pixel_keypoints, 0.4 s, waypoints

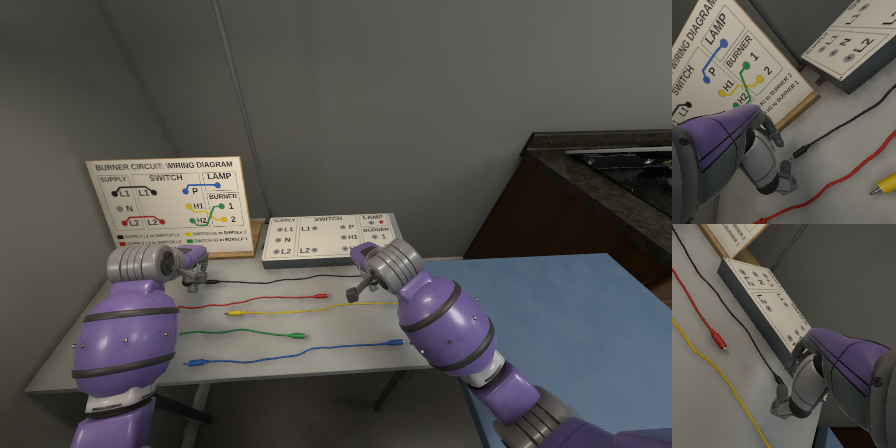R 74 133 589, 16 65 74, -38 -65 66, 14, tips 17 25 106, 18 65 107, 6 43 75, -10 40 66. L -346 137 595, -17 72 67, 7 69 -72, 14, tips 17 -25 106, 18 -64 107, 6 -43 74, -10 -40 66. Base. Head -3 44. Camera 570, 0 -72 -69

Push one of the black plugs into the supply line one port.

R515542552522584554518574538t501512497i502490496m500500497r500500497 L353536547364585547366573536t501496500i499499500m500499501r499500500 B500500500 E500500
